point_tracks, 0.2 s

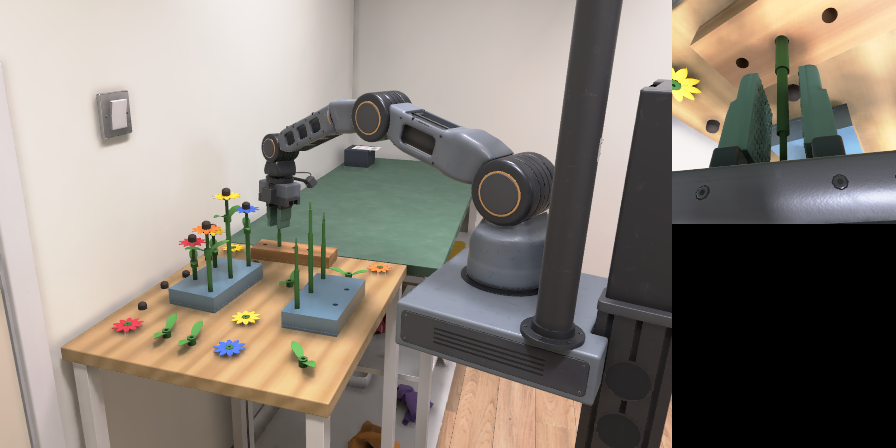R -145 -6 1442, -5 96 26, 79 20 -58, 22. Base. Camera 544, 1 -95 -31
0: (278.9, 173.9, 1.411)
1: (271.7, 219.2, 1.454)
2: (283.8, 222.4, 1.430)
base: (0.000, 0.000, 0.000)

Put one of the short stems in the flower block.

0: (278.9, 174.1, 1.411)
1: (274.8, 220.1, 1.448)
2: (280.6, 221.7, 1.436)
base: (0.000, 0.000, -0.001)
